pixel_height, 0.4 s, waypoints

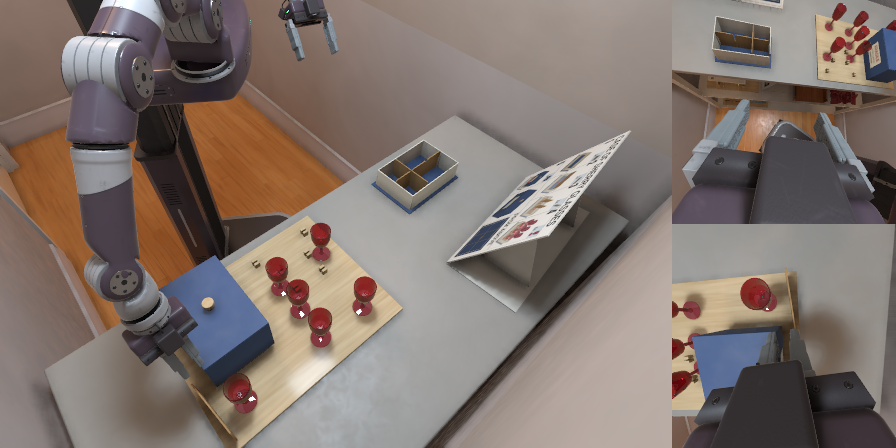R -250 701 230, 27 93 -26, -69 0 -72, 19. L -43 544 996, 30 73 -61, -83 -11 -54, 94. Base. Camera 845, 1 79 61, 100 -1 0

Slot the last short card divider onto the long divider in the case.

R180368137500500499500 L316051301500500500500 B500500500
